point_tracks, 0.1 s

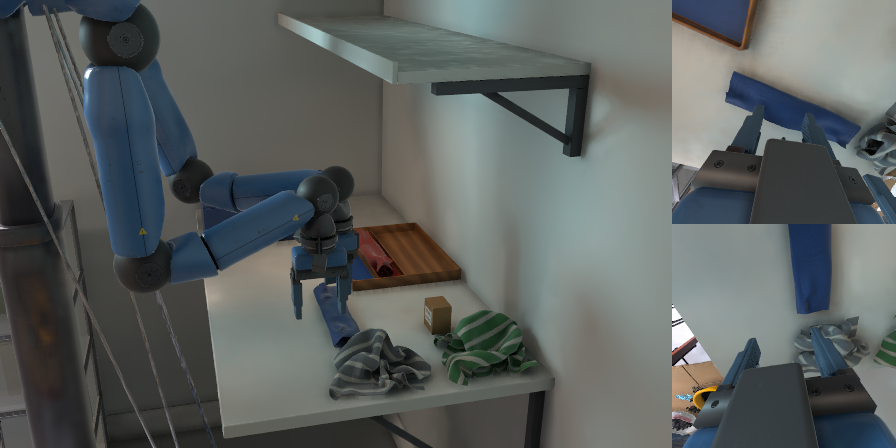R -30 160 1326, 1 94 35, 97 -9 20, 74. L 3 128 1499, 2 94 35, 43 31 -85, 56. Base. Camera 709, -1 -94 -35
0: (317.8, 248.7, 1.284)
1: (294.6, 310.1, 1.316)
2: (343.2, 304.5, 1.335)
10: (335.8, 230.7, 1.457)
11: (344.4, 289.9, 1.467)
12: (329.1, 276.4, 1.531)
base: (0.000, 0.000, 0.000)

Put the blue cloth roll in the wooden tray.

0: (317.8, 248.8, 1.284)
1: (294.6, 310.1, 1.316)
2: (343.2, 304.5, 1.335)
10: (334.2, 228.7, 1.463)
11: (345.4, 287.3, 1.474)
12: (324.4, 274.8, 1.535)
